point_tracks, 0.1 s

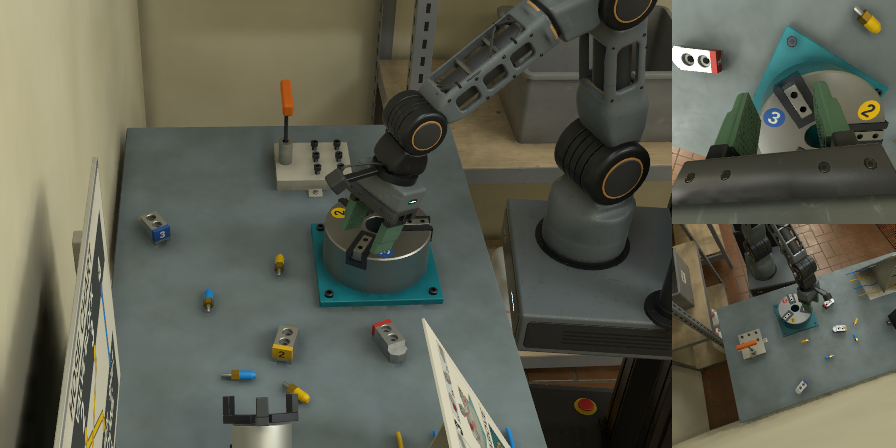R 47 12 1645, -33 81 48, -68 -56 48, 52. Base. Camera 1162, 5 -78 -63
0: (396.2, 162.7, 1.587)
1: (383.9, 245.1, 1.627)
2: (350.3, 217.8, 1.662)
base: (0.000, 0.000, 0.000)

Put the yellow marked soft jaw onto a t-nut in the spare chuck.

0: (370.1, 175.1, 1.571)
1: (362.0, 258.5, 1.611)
2: (322.5, 234.0, 1.636)
